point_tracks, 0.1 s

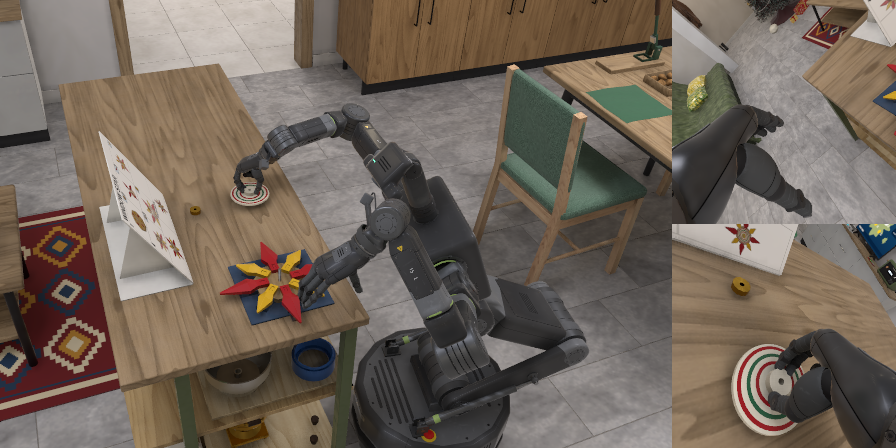R -270 -109 2143, -5 77 63, -96 -22 20, 27, tips 15 25 124, 24 66 125, 6 67 125, -10 40 64, -21 40 57. L -10 142 1437, -5 77 63, 98 -10 20, 96, tips 15 12 123, 21 -106 124, 4 -106 125, -13 -107 122, -28 -104 102. Base. Camera 2103, 5 -77 -63
0: (247.2, 156.3, 2.067)
1: (255.6, 189.9, 2.139)
2: (241.5, 186.7, 2.148)
3: (0.015, 0.025, 0.124)
4: (0.024, 0.066, 0.125)
5: (0.006, 0.067, 0.125)
6: (-0.010, 0.040, 0.064)
7: (-0.021, 0.040, 0.057)
10: (333.0, 247.7, 1.361)
11: (357.2, 287.3, 1.448)
12: (303.1, 293.9, 1.426)
13: (0.015, 0.012, 0.123)
14: (0.021, -0.106, 0.124)
15: (0.004, -0.106, 0.125)
16: (-0.013, -0.107, 0.122)
17: (-0.028, -0.104, 0.102)
base: (0.000, 0.000, 0.000)

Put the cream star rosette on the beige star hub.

0: (249.1, 151.7, 2.024)
1: (255.2, 185.4, 2.098)
2: (245.2, 183.6, 2.102)
3: (0.018, 0.052, 0.115)
4: (0.022, 0.053, 0.121)
5: (0.006, 0.051, 0.119)
6: (-0.010, 0.040, 0.061)
7: (-0.020, 0.040, 0.056)
10: (333.2, 247.7, 1.361)
11: (357.3, 287.2, 1.448)
12: (303.2, 293.8, 1.426)
